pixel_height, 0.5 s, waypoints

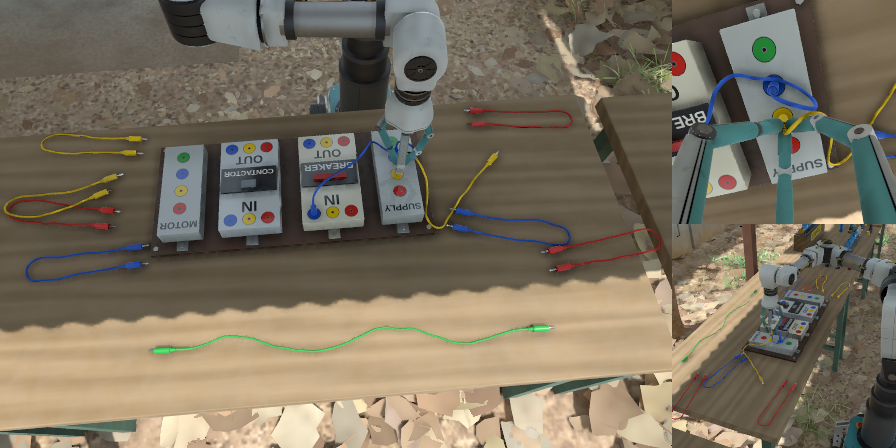R 116 787 524, 1 100 0, 77 -1 -64, 2, tips 0 -8 199, 7 4 199, -6 4 198. Base. Camera 876, -2 90 44, 100 2 0

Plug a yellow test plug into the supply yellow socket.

R397166071500500500498t500507498i493495498m507494498 B500501500
